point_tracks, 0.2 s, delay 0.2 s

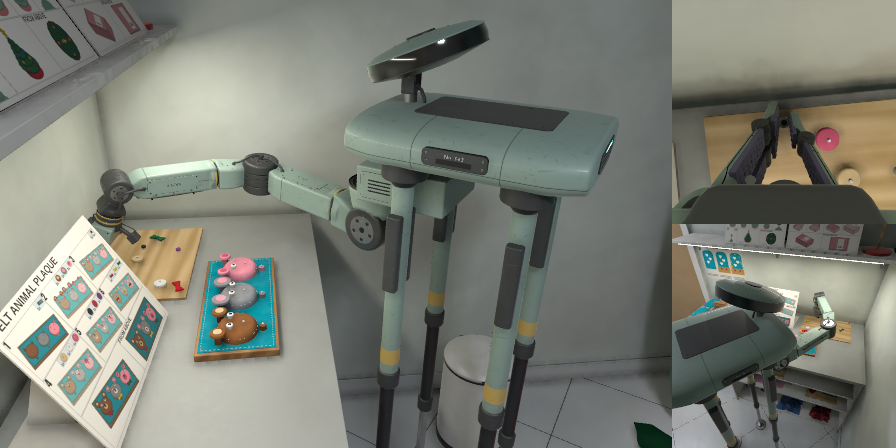R -626 116 1417, -38 84 39, -1 -42 91, 12. Base. Camera 752, 1 -90 -43
0: (104.6, 229.0, 1.371)
1: (92.2, 270.6, 1.402)
2: (97.0, 264.4, 1.432)
base: (0.000, 0.000, 0.000)

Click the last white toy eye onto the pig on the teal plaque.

0: (114.3, 207.8, 1.343)
1: (102.8, 249.1, 1.384)
2: (108.1, 244.3, 1.408)
